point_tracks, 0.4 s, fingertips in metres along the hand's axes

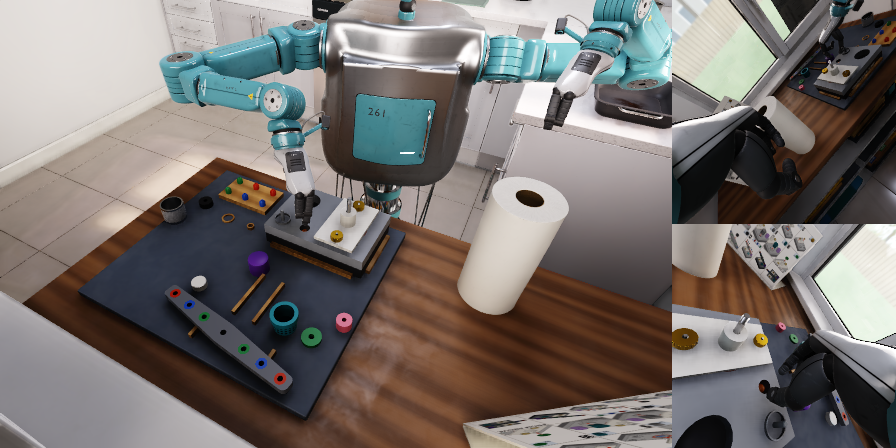R -67 -21 806, -3 73 69, 23 67 -70, 13, tips 15 27 124, 15 67 125, 7 43 74. L 418 -189 758, -2 73 69, 62 -53 58, 12, tips 17 -27 106, 18 -66 108, 7 -43 74. Base. Camera 650, 2 -73 -68
0: (300.4, 164.3, 0.724)
1: (301.0, 207.4, 0.818)
2: (303.8, 217.9, 0.795)
3 thumb: (0.015, 0.027, 0.124)
4 index: (0.015, 0.067, 0.125)
5 middle: (0.007, 0.043, 0.074)
10: (578.0, 63.0, 0.676)
11: (552.7, 122.1, 0.768)
12: (547.7, 128.6, 0.749)
13 thumb: (0.017, -0.027, 0.106)
14 index: (0.018, -0.066, 0.108)
15 middle: (0.007, -0.043, 0.074)
base: (0.000, 0.000, 0.000)

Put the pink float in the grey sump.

0: (300.2, 157.9, 0.715)
1: (300.8, 202.3, 0.809)
2: (303.6, 212.8, 0.785)
10: (578.1, 62.9, 0.675)
11: (552.7, 122.0, 0.768)
12: (547.8, 128.5, 0.748)
13 thumb: (0.017, -0.027, 0.107)
15 middle: (0.007, -0.044, 0.074)
